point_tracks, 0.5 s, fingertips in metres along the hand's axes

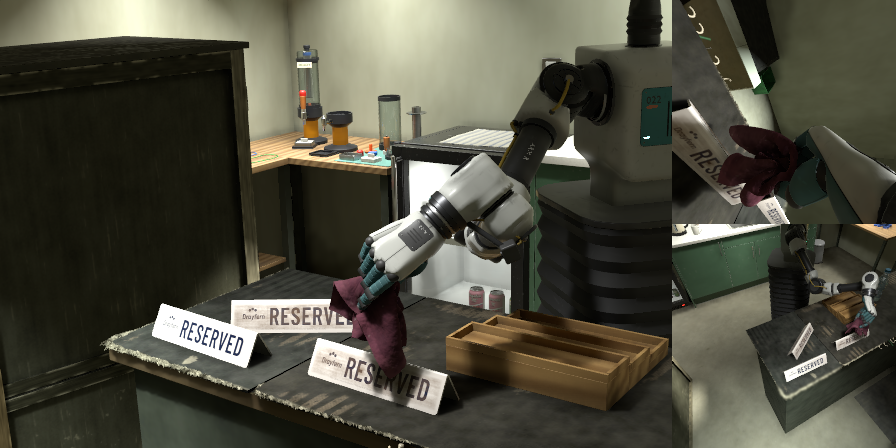R 54 107 1357, -47 65 59, -63 23 -74, 10, tips 15 32 124, 16 68 125, 7 45 63, -10 43 56, -22 42 51. Base. Camera 600, -5 -96 -26
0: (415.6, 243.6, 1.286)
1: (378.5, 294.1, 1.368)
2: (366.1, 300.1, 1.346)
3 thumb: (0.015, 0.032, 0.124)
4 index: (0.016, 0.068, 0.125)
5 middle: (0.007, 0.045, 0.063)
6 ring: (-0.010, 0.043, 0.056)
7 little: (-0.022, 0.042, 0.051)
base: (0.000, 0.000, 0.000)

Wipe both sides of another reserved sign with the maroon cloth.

0: (417.5, 245.6, 1.290)
1: (379.7, 296.3, 1.371)
2: (371.1, 300.2, 1.356)
3 thumb: (0.017, 0.047, 0.119)
4 index: (0.017, 0.053, 0.121)
5 middle: (0.007, 0.044, 0.063)
6 ring: (-0.011, 0.043, 0.056)
7 little: (-0.021, 0.042, 0.051)
